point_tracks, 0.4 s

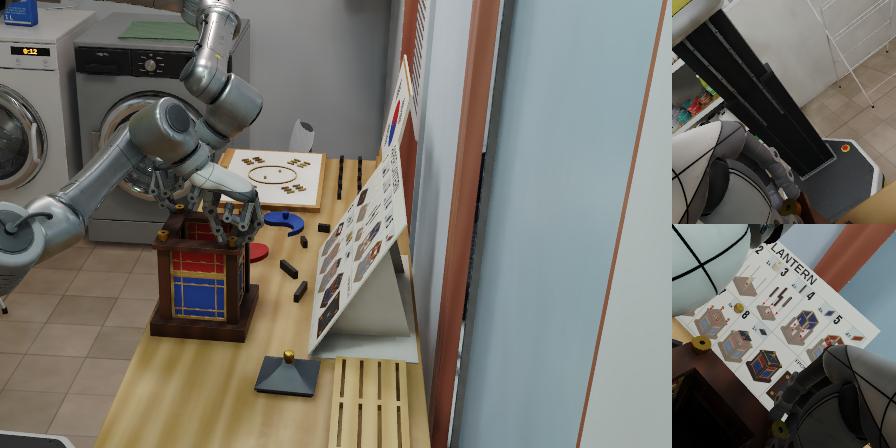R -179 22 1499, -4 91 41, 99 -3 17, 12, tips 16 36 134, 26 65 136, 7 64 134, -11 47 60. L -288 -36 1614, -5 91 42, 100 6 -2, 12, tips 16 -35 134, 26 -64 135, 6 -63 135, -11 -47 60. Base. Camera 842, 4 -91 -41
0: (230.0, 170.4, 1.450)
1: (221.0, 236.3, 1.496)
2: (239.8, 235.8, 1.502)
3: (0.016, 0.036, 0.134)
4: (0.026, 0.065, 0.136)
5: (0.007, 0.064, 0.134)
6: (-0.011, 0.047, 0.060)
10: (177.0, 141.6, 1.564)
11: (187.5, 203.7, 1.613)
12: (170.3, 202.7, 1.614)
13: (0.016, -0.035, 0.134)
14: (0.026, -0.064, 0.135)
15: (0.006, -0.063, 0.135)
16: (-0.011, -0.047, 0.060)
base: (0.000, 0.000, 0.000)

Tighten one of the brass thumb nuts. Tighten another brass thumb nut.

0: (229.5, 168.2, 1.449)
1: (219.8, 236.9, 1.485)
2: (240.4, 231.4, 1.509)
3: (0.015, 0.031, 0.134)
4: (0.026, 0.072, 0.136)
5: (0.007, 0.071, 0.135)
6: (-0.011, 0.046, 0.063)
10: (176.8, 139.4, 1.564)
11: (189.2, 199.8, 1.621)
12: (168.8, 202.7, 1.605)
13: (0.015, -0.032, 0.133)
14: (0.025, -0.069, 0.135)
15: (0.006, -0.068, 0.135)
